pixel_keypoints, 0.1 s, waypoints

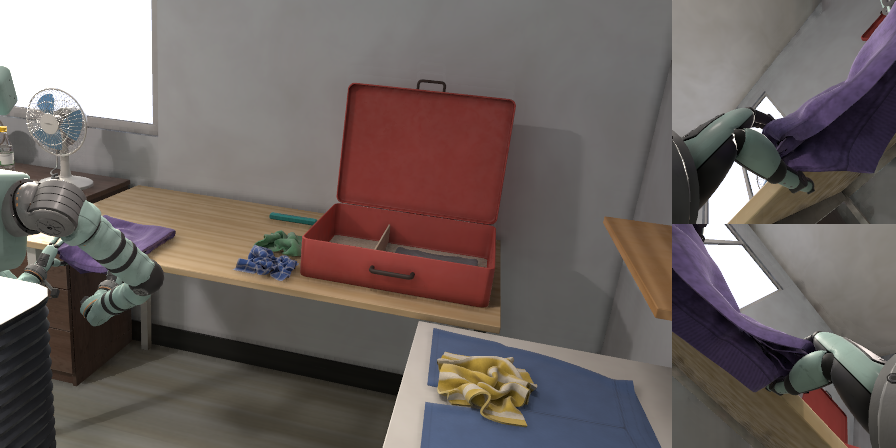R -639 121 1903, 23 -14 96, 6 -99 -16, 31, tips 13 25 106, 17 64 107, 4 75 106. L -847 82 1944, 24 -15 96, -16 97 19, 73, tips 13 3 105, 18 -81 106, 3 -83 105. Base. Camera 748, 8 -95 -31

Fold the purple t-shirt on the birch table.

R270568499293560498293550501t500512495i500483496m500480498 L206547500231555499233517500t500497500i500504500m500505500 B501500500
